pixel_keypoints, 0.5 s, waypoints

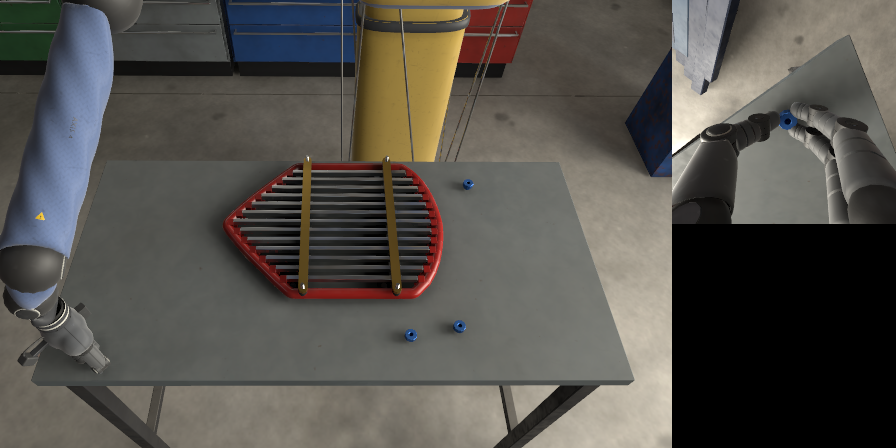R -492 267 1043, -2 59 81, -79 -50 35, 11, tips 0 -16 175, 15 18 177, -15 18 177. Base. Camera 1881, 1 -59 -81

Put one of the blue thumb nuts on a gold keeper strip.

R230653486257695489251686486t500517492i500484493m500485494 B500500500
